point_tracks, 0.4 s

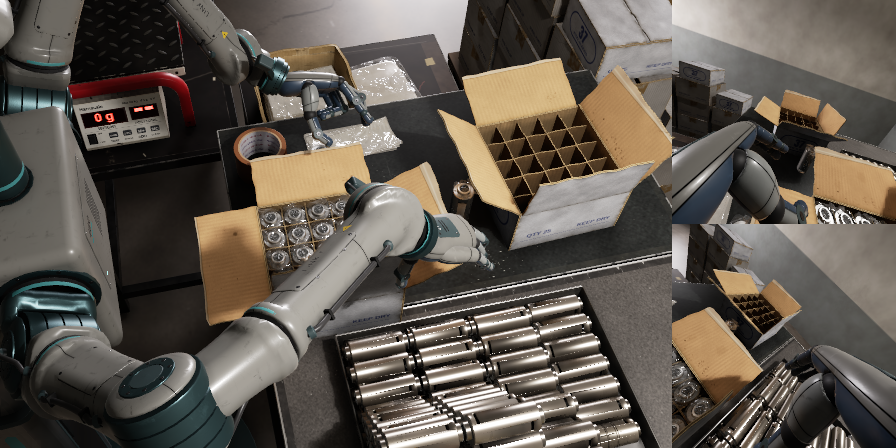R 143 57 1073, 0 58 81, 90 -36 26, 93, tips 15 -10 122, 21 103 119, 4 105 123, -13 105 119, -28 101 98. L 18 -163 1301, 50 87 6, -81 49 -32, 66, tips 15 -7 122, 24 -88 123, 6 -88 123, -9 -31 78, -18 -32 70. Camera 1147, 0 -58 -81
0: (446.9, 212.8, 0.976)
1: (401.6, 278.9, 1.059)
2: (471.3, 248.6, 1.088)
3: (0.015, -0.010, 0.122)
4: (0.021, 0.103, 0.119)
5: (0.004, 0.105, 0.123)
6: (-0.013, 0.105, 0.119)
7: (-0.028, 0.101, 0.098)
10: (310.3, 65.1, 1.294)
11: (324.8, 138.7, 1.287)
12: (365.8, 116.0, 1.315)
13: (0.015, -0.007, 0.122)
14: (0.024, -0.088, 0.123)
15: (0.006, -0.088, 0.123)
16: (-0.009, -0.031, 0.078)
17: (-0.018, -0.032, 0.070)

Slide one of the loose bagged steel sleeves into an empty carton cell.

0: (446.8, 212.8, 0.975)
1: (401.5, 278.9, 1.058)
2: (471.3, 248.7, 1.087)
10: (294.3, 63.0, 1.380)
11: (296.1, 132.5, 1.366)
12: (340.1, 117.4, 1.387)
14: (0.024, -0.089, 0.123)
16: (-0.009, -0.031, 0.077)
17: (-0.018, -0.032, 0.071)
